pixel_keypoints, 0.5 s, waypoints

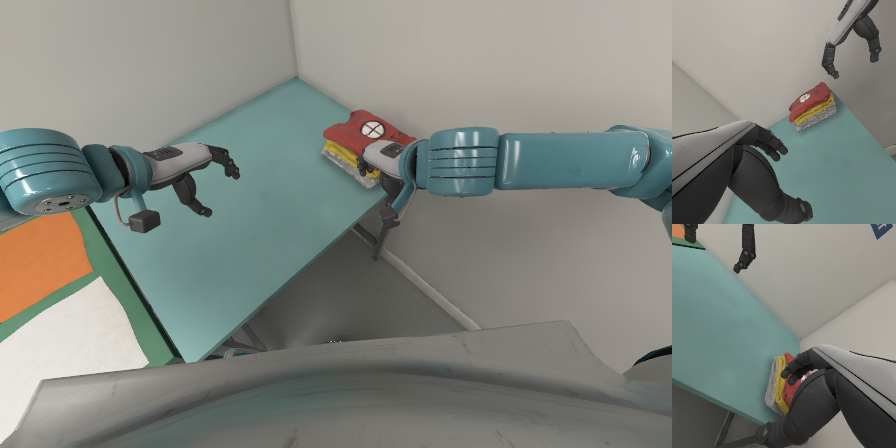R 80 -73 491, 5 36 93, -49 -80 34, 70, tips 15 4 124, 21 89 125, 4 89 125. L -213 -60 466, 12 39 91, -41 86 -31, 70, tips 15 -4 124, 21 -89 126, 4 -89 125. Base. Head -6 60. Camera 577, 0 -50 -87

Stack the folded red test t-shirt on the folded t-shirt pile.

done
